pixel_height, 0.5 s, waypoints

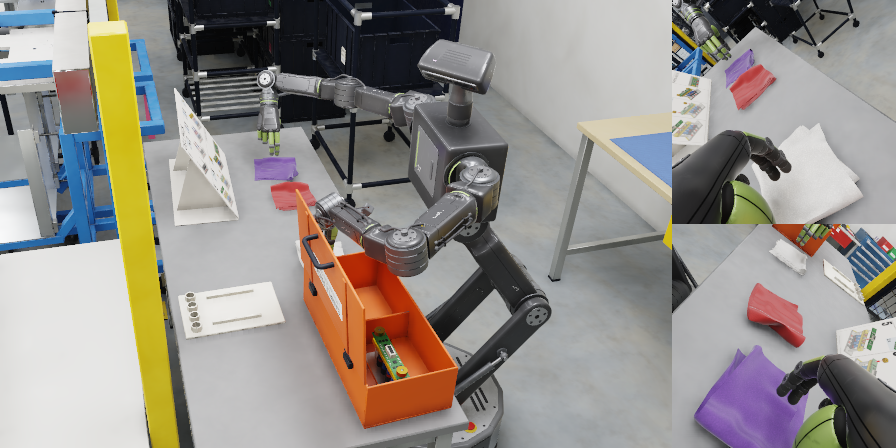R -171 1189 2260, 0 100 1, 7 1 -100, 58, tips 15 10 124, 24 83 125, 6 83 125, -10 40 66, -21 39 60. L 13 1188 1679, 0 100 1, 22 1 -98, 57, tips 15 -11 124, 24 -83 125, 6 -83 125, -10 -40 66, -21 -39 59. Base. Camera 1257, 2 55 83, 100 -3 0

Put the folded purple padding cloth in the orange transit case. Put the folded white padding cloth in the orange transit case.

R274159016495504500499t500501500i500500500r500500500l499500500 L326260018505499502501t500500500i500500500m500499500r500500500l500500500 B500500500
